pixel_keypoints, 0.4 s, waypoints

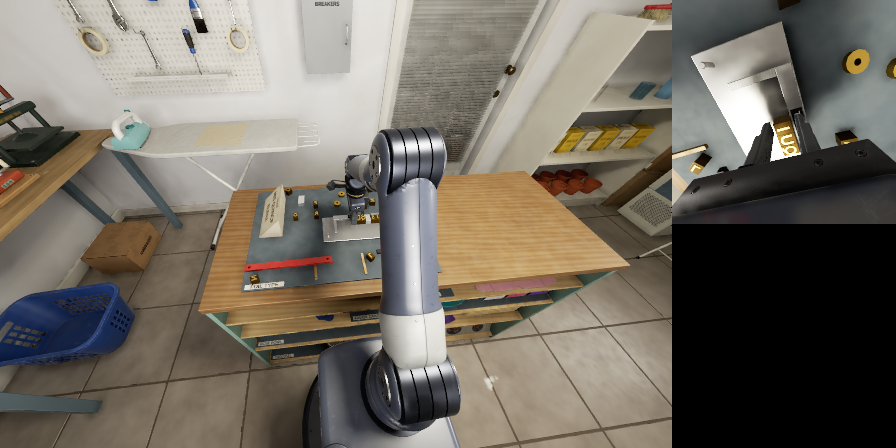R 65 -24 838, -1 66 75, -9 -75 65, 33. Base. Head -6 49. Camera 655, 0 -66 -75

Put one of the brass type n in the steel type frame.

R520444487518488493517475485 B500500500
